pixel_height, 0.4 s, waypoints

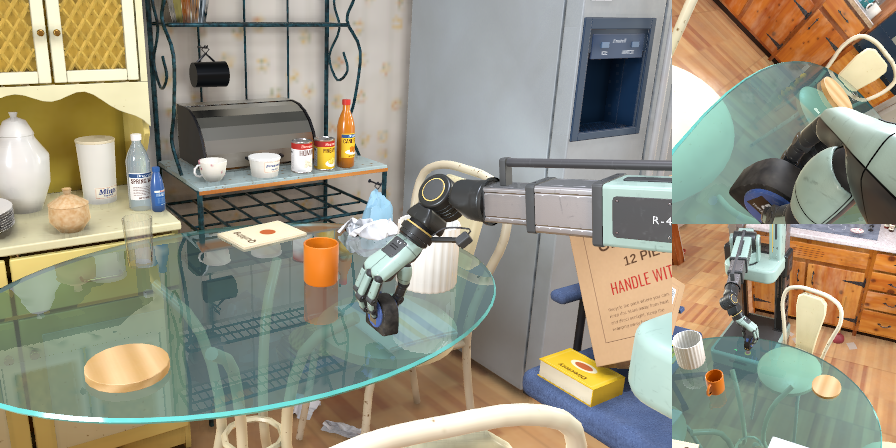R 94 525 1123, -9 98 15, -85 0 -52, 27, tips 16 26 124, 21 68 125, 4 67 126, -12 65 122. Camera 592, 0 31 95, 100 -1 0

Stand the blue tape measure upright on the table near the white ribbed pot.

R442278083500520500485t499522493i499488497m500493498r500497499
